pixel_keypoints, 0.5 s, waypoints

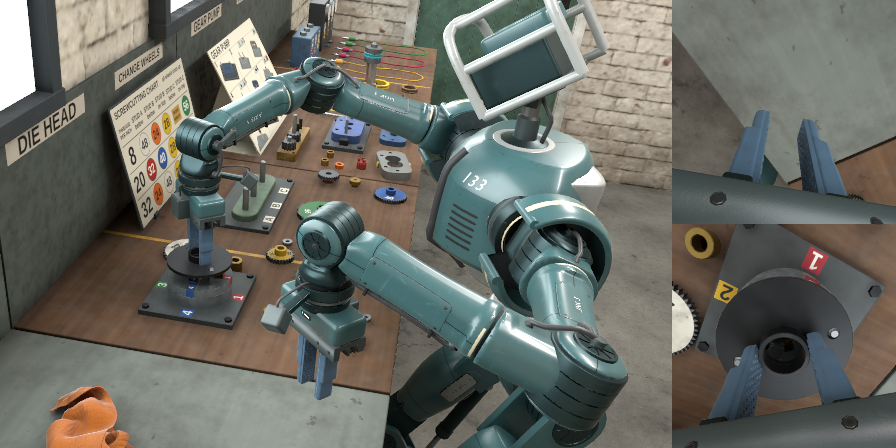R -236 48 1296, -8 88 46, 51 43 -74, 39. L -27 195 933, -10 89 45, -62 -41 67, 25. Base. Camera 760, 9 -88 -47

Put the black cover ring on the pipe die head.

R364455504362544493366552515 L488611499467717500489747500 B500500500
